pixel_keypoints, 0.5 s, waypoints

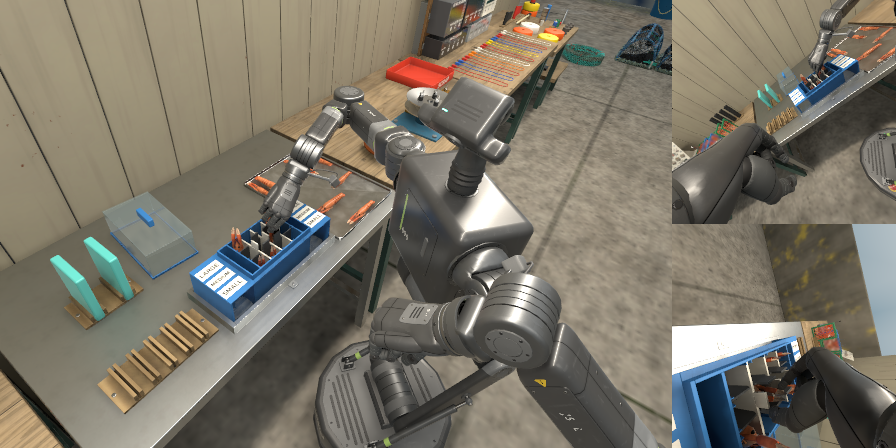R -174 5 1075, -52 59 61, -11 67 -74, 16, tips 14 20 125, 16 59 125, 6 44 67, -10 42 59, -21 41 54. L 87 183 573, -7 73 68, 82 43 -37, 9, tips 15 -30 124, 16 -65 126, 6 -43 74, -10 -40 66, -21 -40 59. Base. Camera 1753, 7 -73 -68

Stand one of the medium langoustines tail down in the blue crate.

R455460497437494500433510494t500499500i500500500m500500501r500500500l501500500 L576613500569696499549678501t500500500i501500500m500500500r500499500l500500499 B500500500
